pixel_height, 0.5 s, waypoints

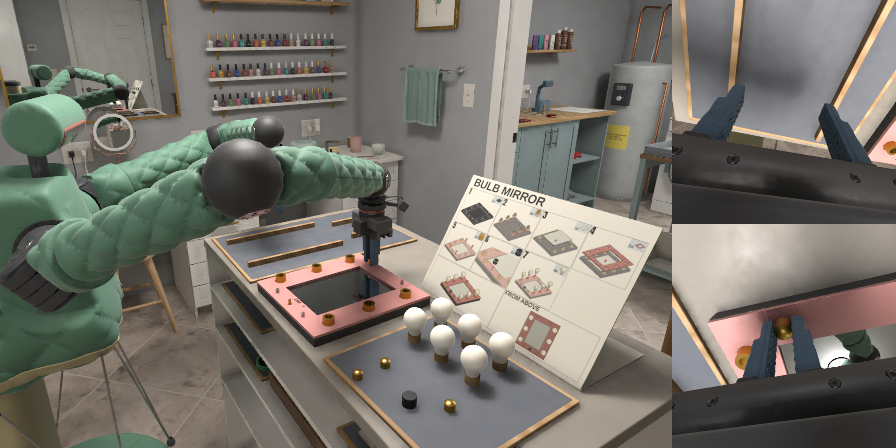R 81 507 1113, 0 100 0, 53 0 -85, 17. L -187 420 1298, 0 100 0, 53 0 -85, 78. Base. Camera 552, -1 35 94, 100 2 0

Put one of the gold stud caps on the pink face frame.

R370259041500500500510 L272204132500500500500 B500500500
